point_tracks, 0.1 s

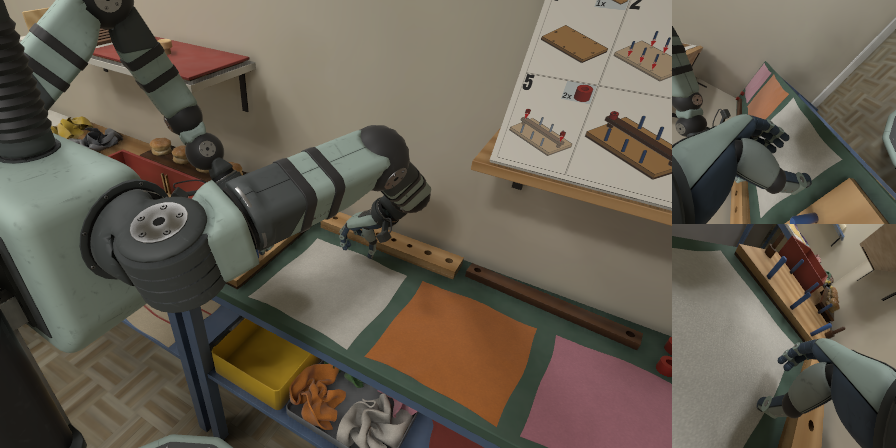R 52 59 1049, -2 81 59, -83 -34 44, 50, tips 12 8 105, 20 71 105, 5 70 105, -8 34 55. L -172 40 915, -3 82 57, -89 -28 36, 50, tips 13 -8 105, 18 -70 105, 3 -71 105, -10 -71 102. Base. Camera 694, 2 -81 -58
0: (359.9, 205.2, 0.978)
1: (370.5, 253.9, 1.033)
2: (344.6, 243.0, 1.064)
3: (0.012, 0.008, 0.105)
4: (0.020, 0.071, 0.105)
5: (0.005, 0.070, 0.105)
6: (-0.008, 0.034, 0.055)
10: (244.2, 191.8, 0.847)
11: (235.4, 237.8, 0.928)
12: (263.9, 248.2, 0.903)
13: (0.013, -0.008, 0.105)
14: (0.018, -0.070, 0.105)
15: (0.003, -0.071, 0.105)
16: (-0.010, -0.071, 0.102)
base: (0.000, 0.000, 0.000)

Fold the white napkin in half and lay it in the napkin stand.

0: (360.1, 205.9, 0.979)
1: (370.8, 254.6, 1.034)
2: (344.8, 243.6, 1.065)
10: (259.4, 205.1, 0.830)
11: (249.8, 250.1, 0.913)
12: (278.4, 261.9, 0.886)
13: (0.012, -0.008, 0.105)
16: (-0.010, -0.072, 0.102)
